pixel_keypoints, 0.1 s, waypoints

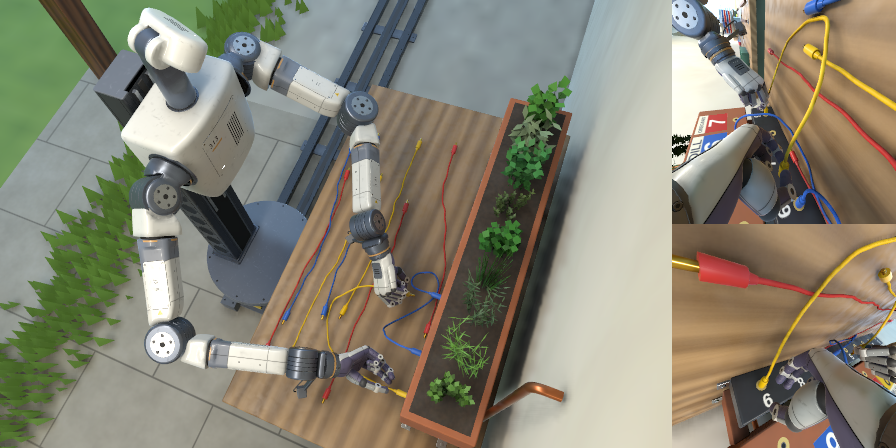R 122 390 1303, 87 47 -16, 36 -36 86, 26, tips 15 26 124, 24 67 125, 7 68 125, -10 40 66, -22 39 59. L 185 186 1402, 77 46 44, 35 -88 31, 3, tips 18 -33 106, 19 -58 108, 6 -45 63, -10 -42 56, -22 -41 51. Base. Camera 1422, -10 -42 -90

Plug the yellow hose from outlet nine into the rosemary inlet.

R506698500546745498551726502t500501500i500501500m500501500r500500500l500500500 L533569450569597451567605452t500497499i501505498m500500500r500500500l500500500 B500500500
